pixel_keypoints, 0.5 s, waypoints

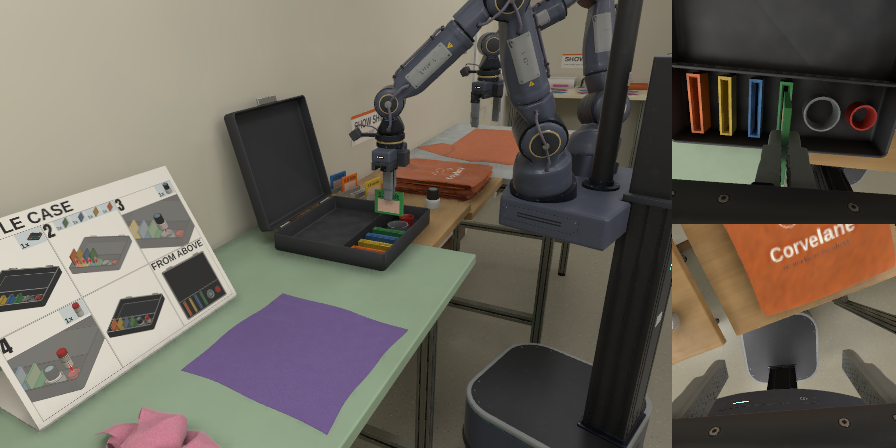R 467 -324 1553, 4 93 37, 72 -28 63, 110. L 131 -72 1216, 3 93 37, 48 -34 81, 5. Base. Camera 514, -4 -93 -37

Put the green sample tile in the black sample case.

R650285500636349500658340500 L554411515554479512551483517 B500500500
